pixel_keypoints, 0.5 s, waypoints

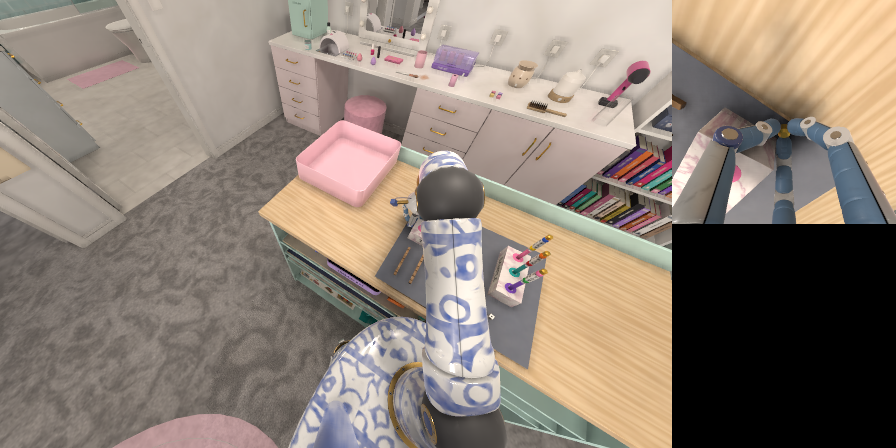R 283 -12 842, 1 56 83, 45 -74 50, 12, tips 0 -13 146, 12 7 146, -13 7 146. Base. Camera 716, 0 -56 -83

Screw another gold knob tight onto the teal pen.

R587450451576487460578480453t500504498i495497498m505497498 B500500500
